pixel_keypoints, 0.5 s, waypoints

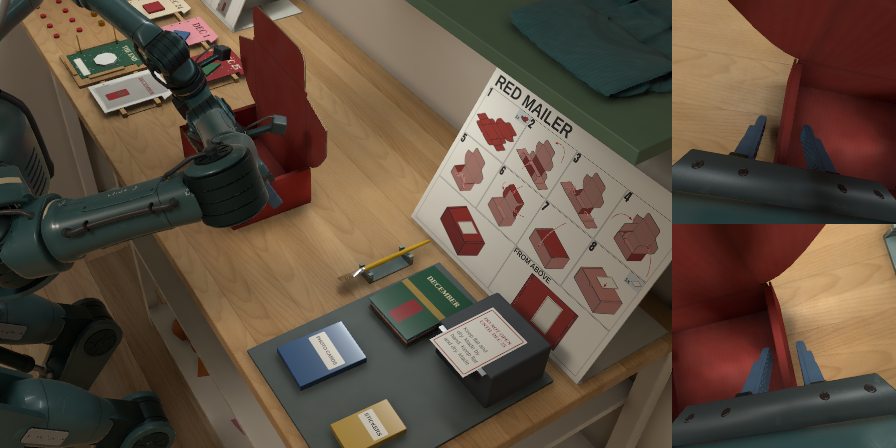R -117 -53 1392, 37 52 77, 49 60 -64, 34. L -221 -183 1536, 34 54 77, 45 62 -64, 48. Base. Camera 965, 0 -73 -68

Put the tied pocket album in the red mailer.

R412389408431429426459481403 L338198461362296457359261463 B500500500
